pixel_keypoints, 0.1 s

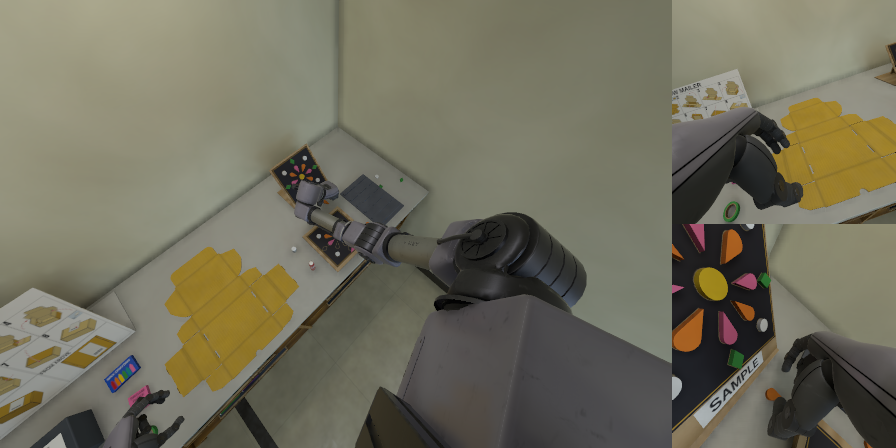R -45 -113 996, 0 43 90, 59 -73 34, 21, tips 15 21 108, 23 71 110, 5 43 74, -11 40 66, -27 37 59. L -383 427 514, 23 17 96, 76 58 -28, 50, tips 15 -14 124, 23 -79 125, 5 -79 125, -11 -41 66, -27 -38 59. Base. Head -60 65. Camera 1660, 0 -43 -90

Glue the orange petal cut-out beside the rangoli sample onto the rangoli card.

R488439509487466511491459506t500504500i499496500m500501500r500500500l500500500 Lt500500500i500501500m500499500r500500499l500500500 B500500500
